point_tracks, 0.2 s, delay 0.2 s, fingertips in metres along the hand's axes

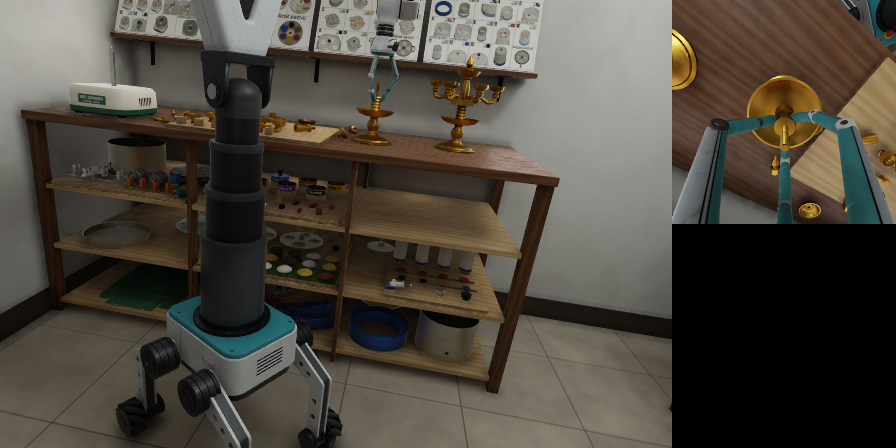R 145 -448 1507, -10 94 33, -99 -13 6, 23, tips 0 -18 199, 18 7 198, -14 10 198. Base. Camera 1016, 10 -94 -33
0: (380.2, 61.4, 1.467)
1: (381.7, 97.9, 1.506)
2: (369.6, 96.6, 1.508)
3 thumb: (0.000, -0.018, 0.199)
4 index: (0.018, 0.007, 0.198)
5 middle: (-0.014, 0.010, 0.198)
base: (0.000, 0.000, 0.000)

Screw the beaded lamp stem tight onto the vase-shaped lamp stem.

0: (380.2, 60.9, 1.467)
1: (380.5, 97.3, 1.506)
2: (370.8, 96.2, 1.508)
3 thumb: (0.000, -0.017, 0.199)
5 middle: (-0.013, 0.009, 0.198)
